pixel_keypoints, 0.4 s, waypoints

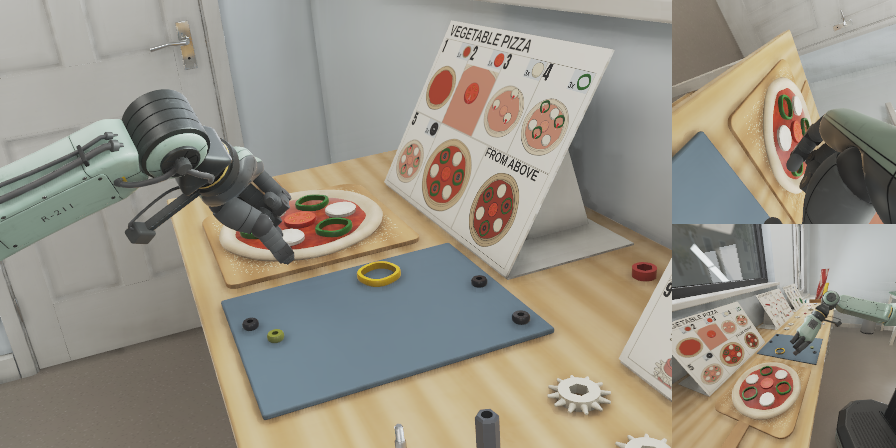R -68 28 908, 63 64 43, -25 -36 90, 37, tips 20 18 137, 20 95 138, 8 53 89, -13 49 79. Base. Camera 1299, -12 -91 -39

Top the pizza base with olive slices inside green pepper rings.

R345510412422618423411591422t500500500i500500501m500500499r500500500
